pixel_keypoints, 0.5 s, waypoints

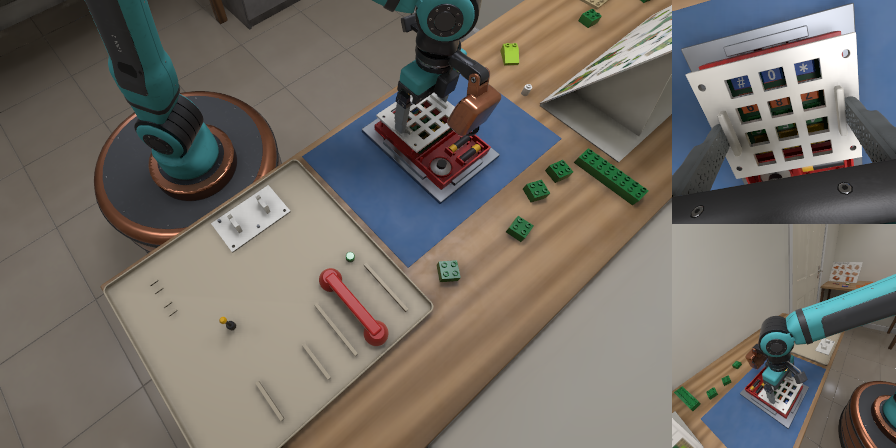R 165 -217 735, 3 42 91, 78 -58 25, 101. Camera 646, -3 -42 -91

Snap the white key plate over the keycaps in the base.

R596257500563353502603311498
